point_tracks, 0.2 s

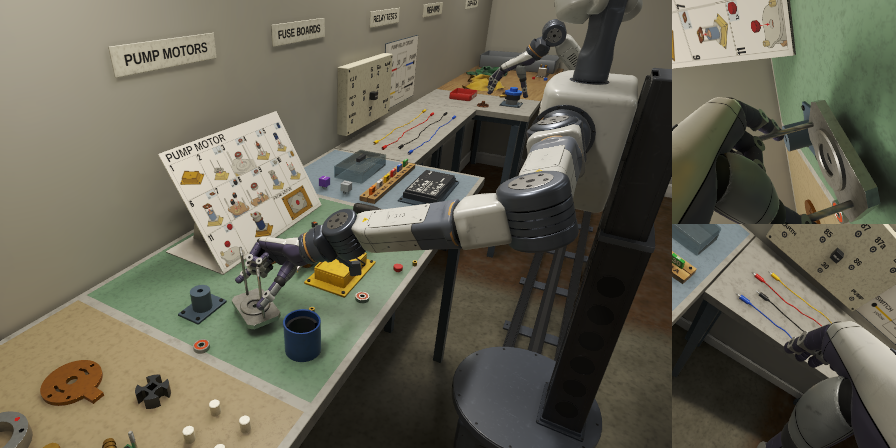R 590 -452 1575, 0 88 48, -86 -25 44, 96, tips 15 -12 123, 21 106 124, 4 106 125, -13 107 122, -28 104 102. L -165 126 887, -68 72 -13, 55 40 -73, 58, tips 16 5 125, 16 -94 126, 6 -44 64, -10 -41 57, -21 -40 52. Camera 608, 0 -88 -48
0: (513.4, 54.7, 1.518)
1: (524.4, 93.5, 1.549)
2: (489.7, 89.5, 1.601)
3: (0.015, -0.012, 0.123)
4: (0.021, 0.106, 0.124)
5: (0.004, 0.106, 0.125)
6: (-0.013, 0.107, 0.122)
7: (-0.028, 0.104, 0.102)
10: (293.1, 243.1, 0.903)
11: (258.7, 298.4, 0.859)
12: (241.8, 278.2, 0.916)
13: (0.016, 0.005, 0.125)
14: (0.016, -0.094, 0.126)
15: (0.006, -0.044, 0.064)
16: (-0.010, -0.041, 0.057)
17: (-0.021, -0.040, 0.052)

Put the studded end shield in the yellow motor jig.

0: (513.6, 54.7, 1.518)
1: (524.5, 93.5, 1.550)
2: (489.8, 89.5, 1.601)
10: (296.5, 237.0, 0.899)
11: (260.0, 290.2, 0.864)
12: (247.8, 274.2, 0.913)
13: (0.015, -0.018, 0.127)
14: (0.016, -0.074, 0.128)
15: (0.006, -0.045, 0.063)
16: (-0.010, -0.042, 0.056)
